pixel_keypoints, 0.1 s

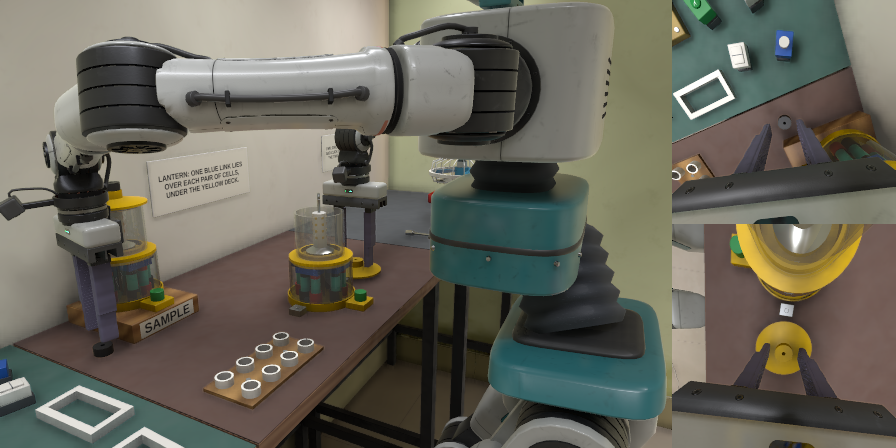R 42 74 1056, 2 97 25, -87 -10 48, 52. L -352 153 736, 3 97 25, -71 -16 68, 47. Base. Camera 367, -2 -97 -25

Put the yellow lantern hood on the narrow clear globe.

R517470500528553506509549494 L254536500 B500500500
